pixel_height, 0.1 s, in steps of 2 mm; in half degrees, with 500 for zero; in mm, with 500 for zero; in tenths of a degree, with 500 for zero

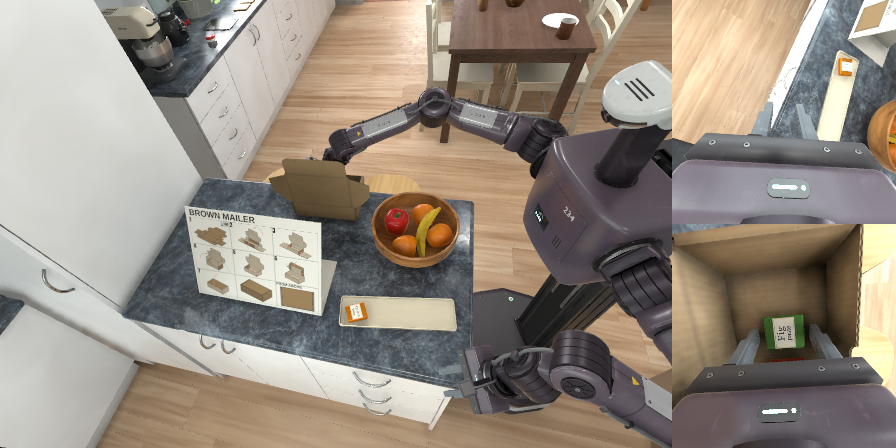R -161 959 879, -30 95 7, 23 0 97, 72. L 132 803 185, -51 85 15, -11 -24 97, 30. Base. Camera 1885, -10 79 61, 99 13 0

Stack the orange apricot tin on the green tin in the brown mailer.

R325195463 L447381541
